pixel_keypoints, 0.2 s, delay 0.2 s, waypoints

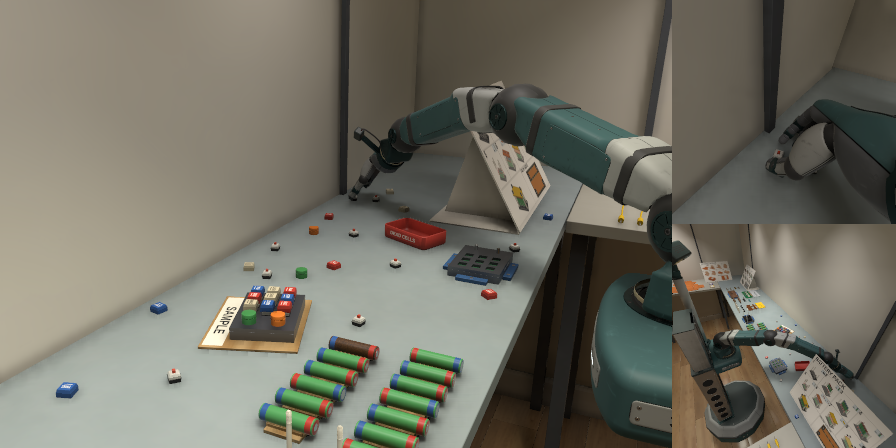R 45 -78 1522, -56 74 37, 21 -30 93, 16, tips 15 25 125, 15 69 126, 6 43 74. Base. Camera 426, 1 -95 -31

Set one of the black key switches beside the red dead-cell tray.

R547396502516458502519452502t500500500i500500500m500500500 B500500500
